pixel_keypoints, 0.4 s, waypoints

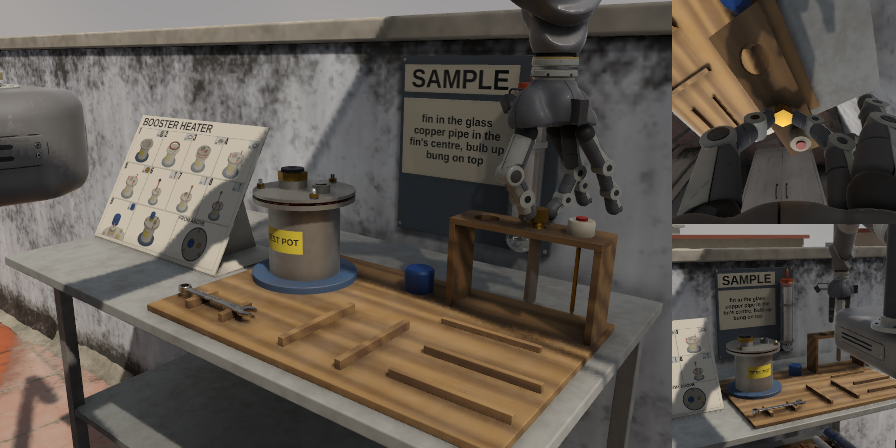R 294 -28 864, -1 97 26, 94 -8 33, 18, tips 0 -23 176, 30 103 173, 0 18 178, -30 103 172. Base. Camera 385, 0 -97 -26

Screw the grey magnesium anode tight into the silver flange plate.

R717243472702376475715375470t500514494i500496502m500478490r500492504 B500500500
